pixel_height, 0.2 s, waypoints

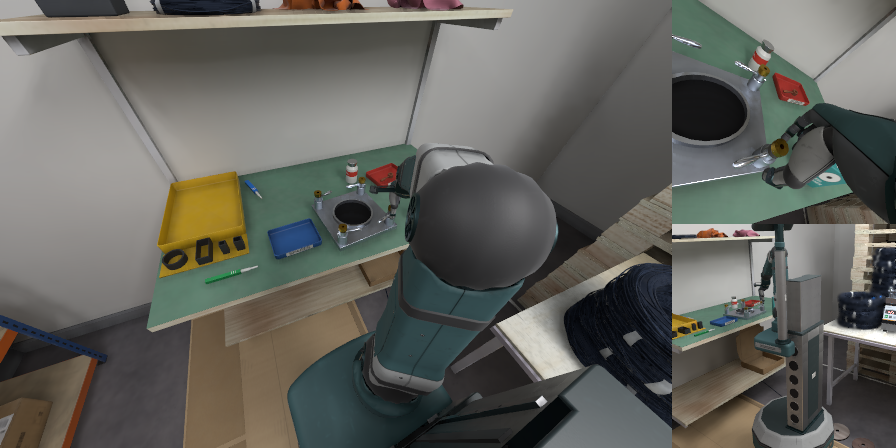R 187 495 551, 0 100 0, 21 0 98, 32, tips 16 15 124, 15 79 125, 7 44 74. Base. Head -26 46. Camera 593, 0 72 70, 100 0 0

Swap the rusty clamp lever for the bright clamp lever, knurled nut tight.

R392208097500500500501t500500500i500501500m500500500 B500500500
